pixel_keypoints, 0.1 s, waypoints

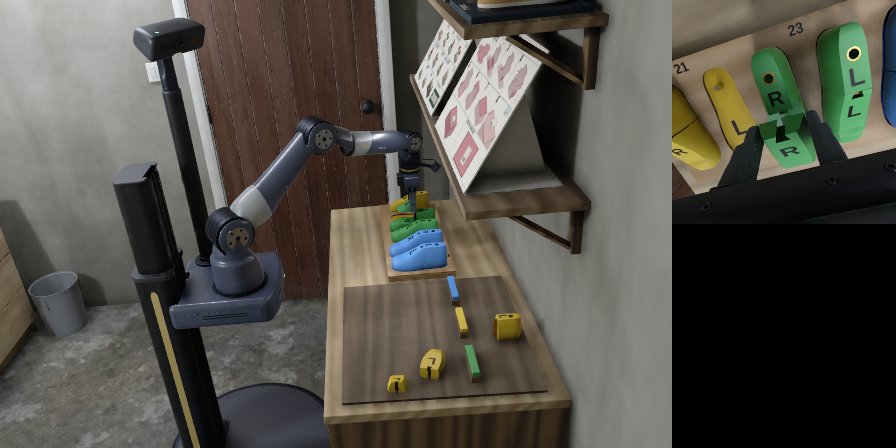R 252 -65 2046, 11 88 46, -1 46 -89, 46. Base. Camera 1005, -10 -89 -45

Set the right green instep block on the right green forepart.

R573423502574467500576478504 B500500500
